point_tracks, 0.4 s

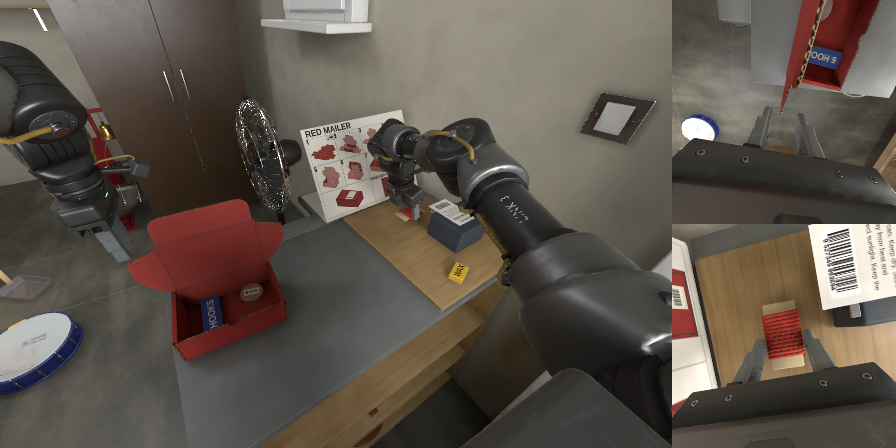R 232 -42 867, 34 58 74, 56 51 -65, 52. L -391 43 500, 3 78 63, 44 55 -71, 32. Base. Camera 1417, 0 -79 -62
0: (401.9, 184.2, 0.778)
1: (399.8, 204.7, 0.890)
2: (416.2, 215.5, 0.843)
10: (82.3, 190.9, 0.425)
11: (120.6, 255.6, 0.481)
12: (123.9, 238.2, 0.518)
base: (0.000, 0.000, 0.000)

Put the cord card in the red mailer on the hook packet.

0: (408.1, 145.6, 0.693)
1: (406.0, 174.4, 0.802)
2: (422.1, 183.1, 0.762)
10: (81.8, 191.0, 0.424)
11: (120.2, 255.7, 0.481)
12: (123.6, 238.3, 0.517)
